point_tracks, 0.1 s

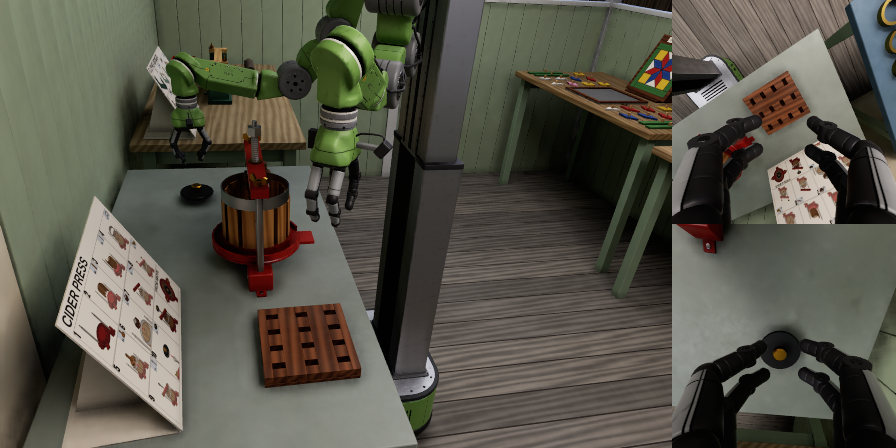R -435 -206 1556, -5 88 48, -95 11 -31, 34, tips 18 -25 146, 18 25 147, -18 24 147, -18 -25 147. L -6 -28 899, -6 88 48, -36 43 -83, 49, tips 19 33 147, 18 -32 147, -18 -33 147, -18 33 147. Base. Camera 765, 6 -87 -48
0: (186.7, 115.3, 1.499)
1: (199.5, 153.7, 1.565)
2: (180.8, 155.0, 1.548)
3: (0.018, -0.025, 0.146)
4: (0.018, 0.025, 0.147)
5: (-0.018, 0.024, 0.147)
6: (-0.018, -0.025, 0.147)
10: (336.0, 141.3, 0.841)
11: (324.2, 215.4, 0.870)
12: (338.9, 199.3, 0.927)
13: (0.019, 0.033, 0.147)
14: (0.018, -0.032, 0.147)
15: (-0.018, -0.033, 0.147)
16: (-0.018, 0.033, 0.147)
base: (0.000, 0.000, 0.000)

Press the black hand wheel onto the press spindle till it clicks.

0: (190.3, 127.8, 1.552)
1: (202.1, 164.3, 1.618)
2: (184.2, 165.8, 1.600)
4: (0.018, 0.024, 0.147)
10: (335.8, 141.5, 0.841)
11: (324.0, 215.7, 0.870)
12: (338.8, 199.5, 0.927)
14: (0.018, -0.033, 0.146)
